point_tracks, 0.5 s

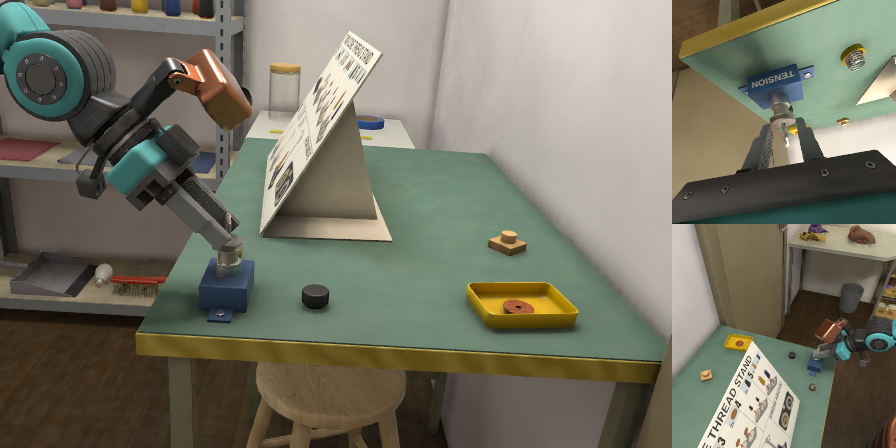R -125 5 655, 68 70 22, 6 -36 93, 33. Camera 335, 7 -93 -36
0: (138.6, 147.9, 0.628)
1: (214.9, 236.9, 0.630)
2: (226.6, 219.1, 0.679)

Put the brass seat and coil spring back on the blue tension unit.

0: (138.0, 134.2, 0.623)
1: (213.1, 226.6, 0.619)
2: (228.2, 204.8, 0.682)
